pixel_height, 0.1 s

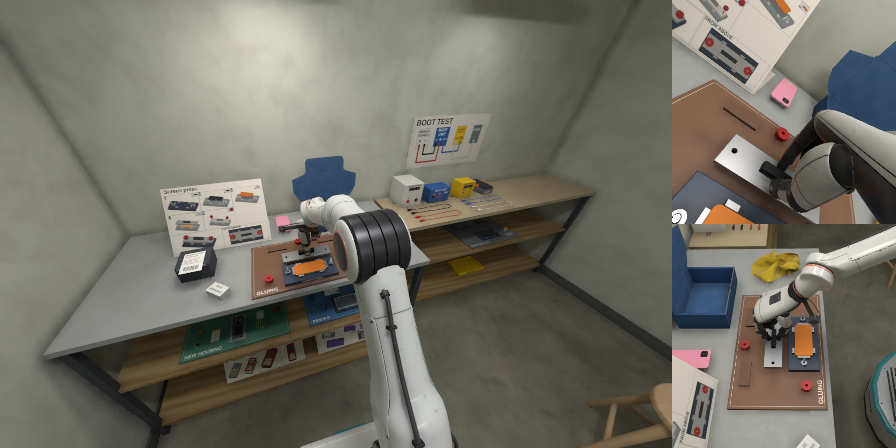R -129 629 751, 0 100 -1, -30 1 95, 3, tips 22 49 177, 23 84 178, 9 62 106, -14 57 94, -31 56 84. Camera 677, 0 55 83, 100 0 0

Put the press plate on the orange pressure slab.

R305248048500500500497t501517493i503479492m500499495r500500496l501500496
